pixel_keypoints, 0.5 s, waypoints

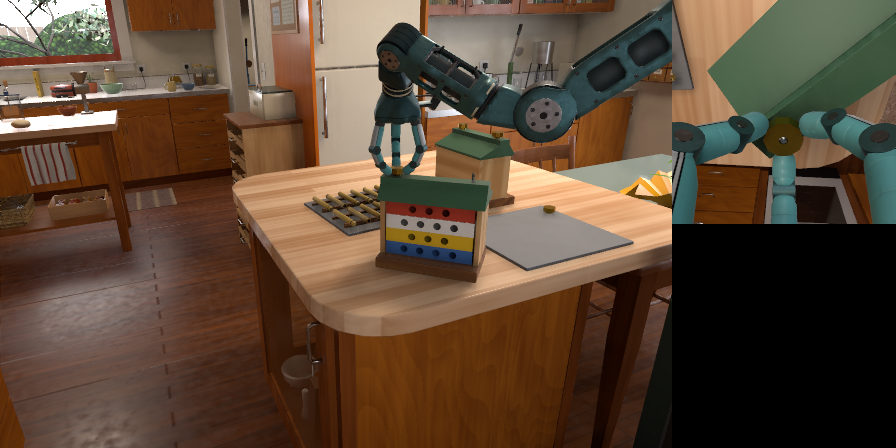R 126 -118 986, 4 93 37, -6 37 -93, 27, tips 0 -22 152, 19 11 152, -19 11 152. Base. Camera 1377, -3 -93 -37

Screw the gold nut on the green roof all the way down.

R560324500549410495570415506t500498499i502501500m497502500 B500500500
